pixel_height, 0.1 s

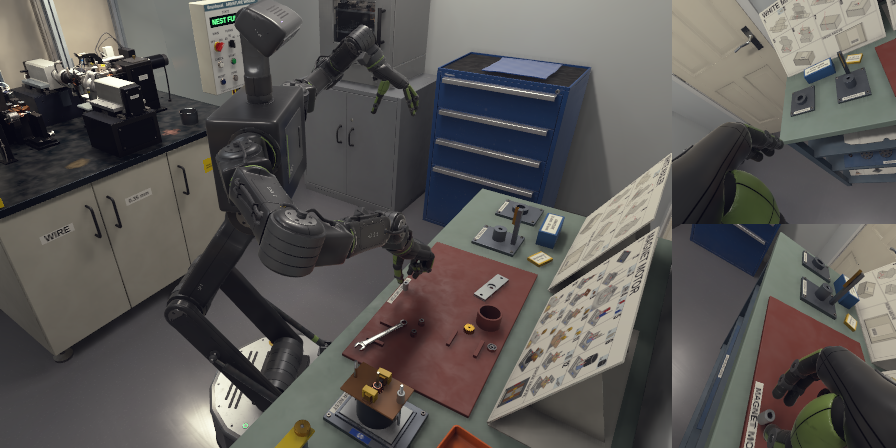R 164 722 907, -3 100 3, 77 1 64, 26, tips 15 27 124, 23 67 125, 6 67 125, -10 40 66, -21 39 59. L 166 469 1376, 0 100 0, -99 0 15, 96, tips 15 12 123, 21 -106 124, 4 -106 125, -13 -107 122, -28 -104 102. Base. Camera 775, -1 53 85, 100 1 0

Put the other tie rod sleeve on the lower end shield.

R406281035500500499500t500500500r500500500l501499500 L393110306t500500500 B500500500
